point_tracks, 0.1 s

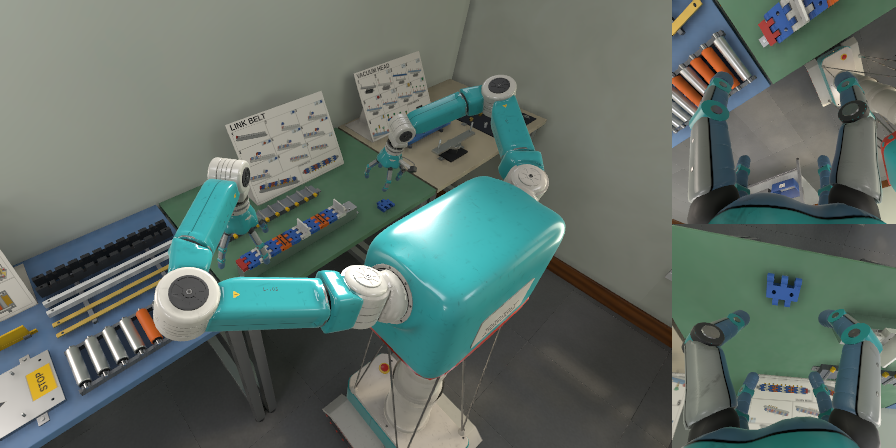R 163 -166 1355, -18 59 79, -98 -6 -18, 95, tips 0 -55 123, 55 0 123, 0 54 124, -55 0 123. L -223 53 941, -3 72 70, 59 -55 59, 126, tips 0 73 123, 73 0 123, 0 -73 123, -73 0 123. Base. Camera 951, 2 -72 -70
0: (391.9, 150.3, 1.260)
1: (397.4, 176.9, 1.365)
2: (365.7, 174.2, 1.344)
3: (0.000, -0.055, 0.123)
4: (0.055, 0.000, 0.123)
5: (0.000, 0.054, 0.124)
6: (-0.055, 0.000, 0.123)
10: (235.6, 208.3, 0.858)
11: (264.1, 228.1, 0.984)
12: (220.3, 263.5, 0.898)
13: (0.000, 0.073, 0.123)
14: (0.073, 0.000, 0.123)
15: (0.000, -0.073, 0.123)
16: (-0.073, 0.000, 0.123)
base: (0.000, 0.000, 0.000)

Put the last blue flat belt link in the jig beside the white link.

0: (389.0, 160.1, 1.298)
1: (395.8, 186.4, 1.398)
2: (364.4, 181.5, 1.388)
6: (-0.054, 0.000, 0.123)
10: (235.7, 208.3, 0.858)
11: (264.2, 228.1, 0.984)
12: (220.4, 263.6, 0.898)
